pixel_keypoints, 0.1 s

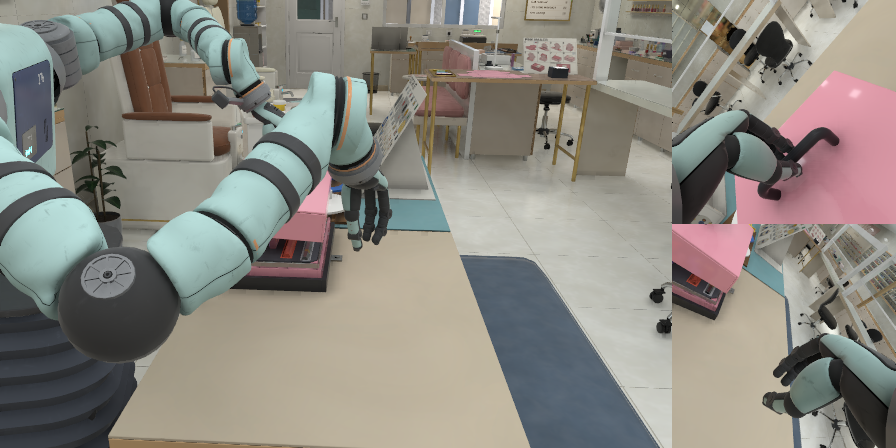R 36 18 762, -2 94 35, 54 -29 79, 19, tips 13 24 105, 18 55 105, 3 55 105. L -101 -106 1079, -7 93 37, -100 -9 2, 6, tips 13 -31 105, 20 -49 107, 3 -49 107. Base. Camera 466, 2 -94 -35

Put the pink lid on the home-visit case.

R530383500518527498535511502t500500500i500501500 L446319502438416502449417502t500485495i499507498m501508496 B500500500
